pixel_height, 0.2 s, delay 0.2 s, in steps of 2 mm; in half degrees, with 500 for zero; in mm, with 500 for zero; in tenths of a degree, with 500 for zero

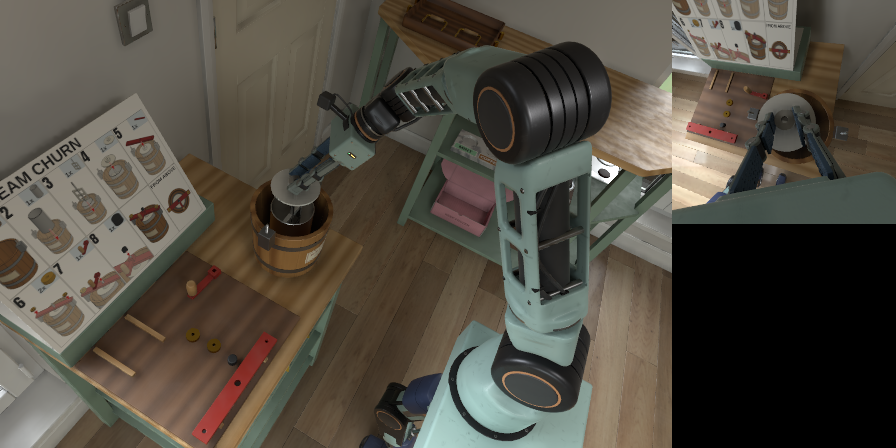R 32 672 632, -56 83 2, 3 0 100, 32. Base. Camera 1749, 12 78 61, 99 -16 0

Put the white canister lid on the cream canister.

R298180527501500500489 B500500500
